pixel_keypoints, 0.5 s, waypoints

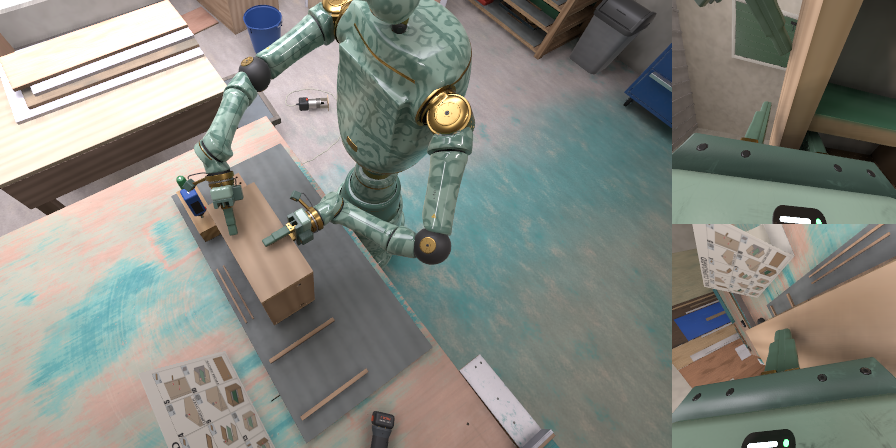R -271 16 961, 15 95 27, -18 -24 95, 0. L -178 56 968, -83 48 -28, -4 44 90, 36. Base. Camera 1183, 4 -45 -89

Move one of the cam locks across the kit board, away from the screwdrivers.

R383400494392468506392465505 L479491509442529509440516509 B499500500
